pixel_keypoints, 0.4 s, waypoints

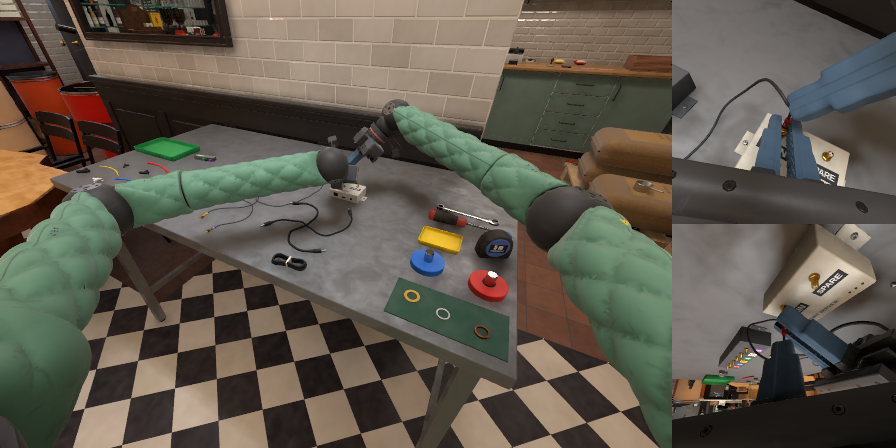R 34 -183 889, -67 61 42, 20 69 -69, 0. L 23 -147 907, 16 0 99, 98 11 -16, 7. Camera 464, 0 -81 -59

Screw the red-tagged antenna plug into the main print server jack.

R538371501509410501510416501 L483416528507433500504431506
